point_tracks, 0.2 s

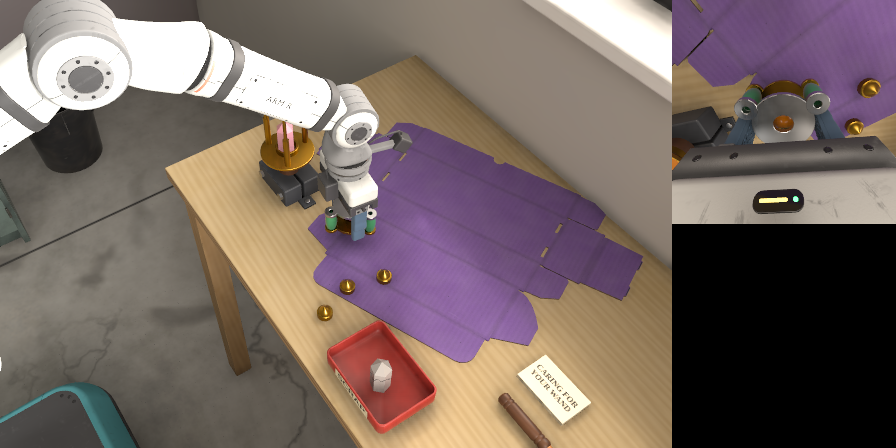R 20 -11 1141, 1 62 78, 43 70 -56, 61. Camera 926, -1 -62 -78
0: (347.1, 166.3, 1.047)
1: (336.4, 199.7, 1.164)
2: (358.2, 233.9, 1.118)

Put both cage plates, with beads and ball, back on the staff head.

0: (345.2, 143.3, 1.014)
1: (332.9, 182.8, 1.127)
2: (358.3, 211.4, 1.089)
